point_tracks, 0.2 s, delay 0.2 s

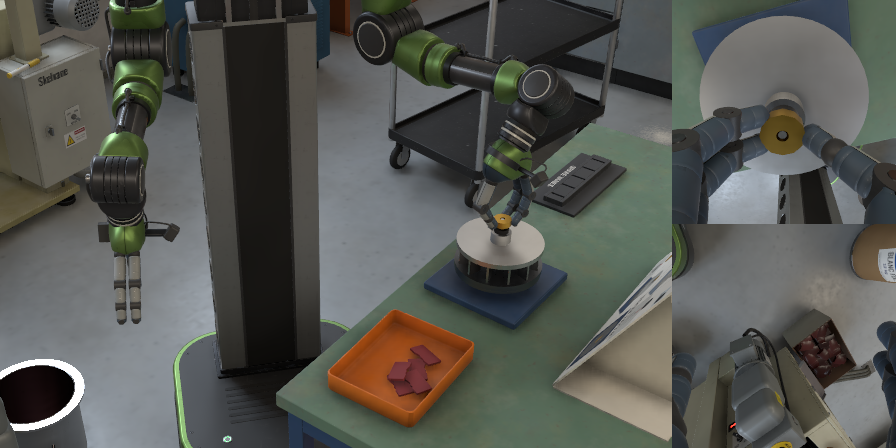R -340 123 1642, 1 95 31, 11 30 -95, 126, tips 0 -75 146, 12 74 147, -12 74 147. L 289 -10 1707, 2 83 55, -85 30 -43, 22, tips 0 21 144, 12 -19 146, -12 -17 145. Base. Camera 1084, 0 -83 -55
0: (126.2, 228.3, 1.605)
1: (135.2, 280.6, 1.711)
2: (127.7, 313.5, 1.573)
3: (0.000, -0.075, 0.146)
4: (0.012, 0.074, 0.147)
5: (-0.012, 0.074, 0.147)
10: (506.6, 157.4, 1.640)
11: (491.7, 221.0, 1.698)
12: (510.2, 213.9, 1.716)
13: (0.000, 0.021, 0.144)
14: (0.012, -0.019, 0.146)
15: (-0.012, -0.017, 0.145)
base: (0.000, 0.000, 0.000)

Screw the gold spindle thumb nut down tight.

0: (126.2, 228.3, 1.605)
1: (135.2, 280.7, 1.711)
2: (127.8, 313.5, 1.573)
10: (507.5, 157.4, 1.639)
11: (492.4, 222.3, 1.693)
12: (510.6, 212.7, 1.718)
13: (0.000, 0.023, 0.144)
14: (0.012, -0.021, 0.146)
15: (-0.012, -0.020, 0.146)
